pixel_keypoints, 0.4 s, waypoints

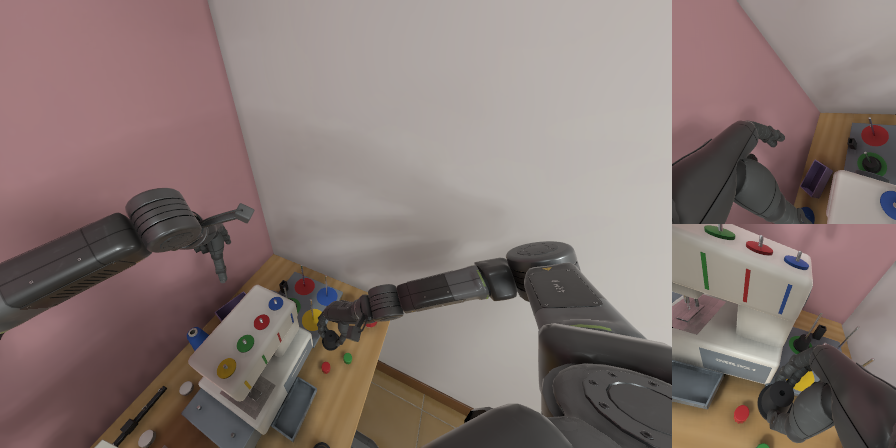R -13 319 635, -18 89 43, -80 -38 46, 30, tips 15 23 124, 24 69 126, 6 69 125, -10 41 57, -22 41 52. L -262 78 522, 0 77 64, 33 60 -72, 96, tips 15 12 123, 23 -106 124, 6 -106 125, -10 -40 66, -21 -39 59. Base. Camera 779, 0 -77 -64

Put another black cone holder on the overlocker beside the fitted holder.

R494578513487630523480616521t501514497i499494499m500495499r500501499l500500500 L368488498t500500500i499500500m500500500r500500500l500500500 B500500500
